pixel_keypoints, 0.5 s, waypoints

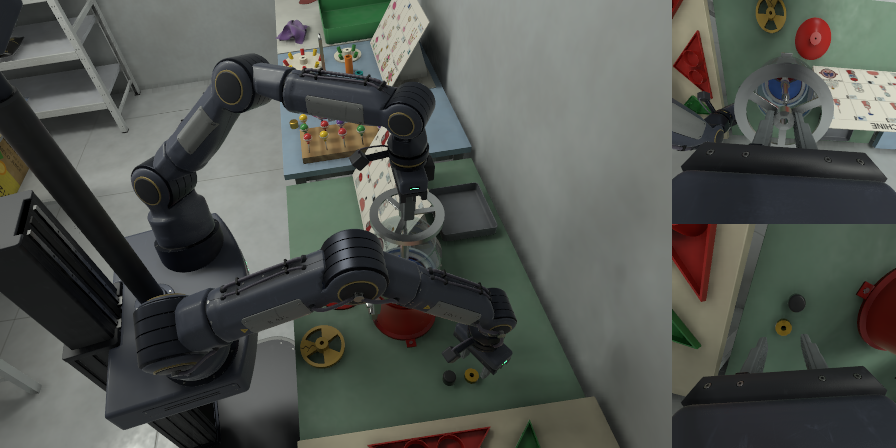R 306 305 984, 9 65 76, -57 -58 57, 47. L 137 -32 870, 10 65 75, -10 -75 66, 27. Base. Camera 1050, -10 -65 -75

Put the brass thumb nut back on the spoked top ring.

R644677521648730520625697518 L570407506568471495570482515 B500500500
